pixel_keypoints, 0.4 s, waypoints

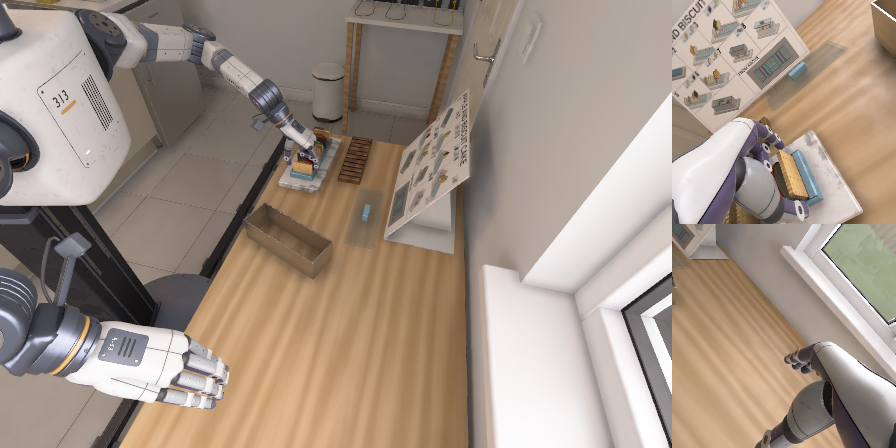R -214 201 461, -3 67 74, 100 -1 5, 96, tips 15 -12 123, 21 106 124, 4 106 125, -13 107 122, -28 104 102. L -103 -185 1059, -3 67 74, -96 -23 16, 50, tips 16 -3 125, 15 -91 126, 6 -44 66, -10 -41 58, -21 -40 53. Base. Camera 732, 3 -67 -74

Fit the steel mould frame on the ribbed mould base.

R306664500 L462335444451385453477396444t499510500i500490500m500500507r500501508l500500504
